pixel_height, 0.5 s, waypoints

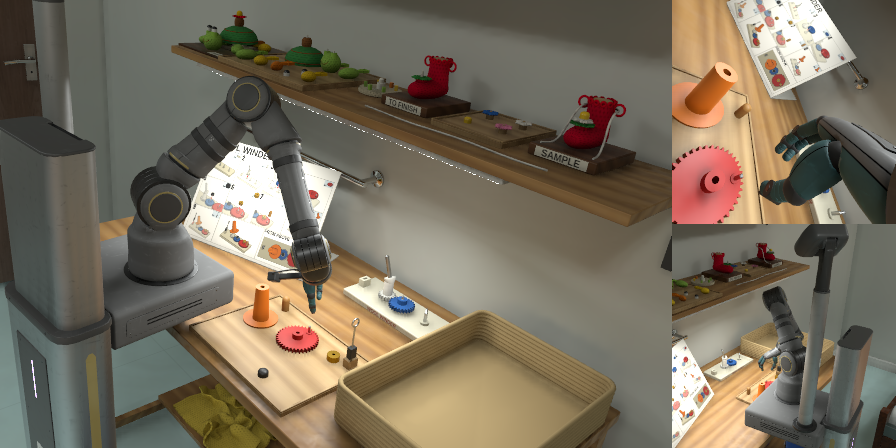R 25 708 1167, 11 99 8, 9 -9 99, 35, tips 12 16 105, 20 63 106, 5 63 105. Base. Camera 811, 4 41 91, 99 -10 0

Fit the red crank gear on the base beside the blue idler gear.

R299312083490481512499t500500500i500500500m500500500 B500500500
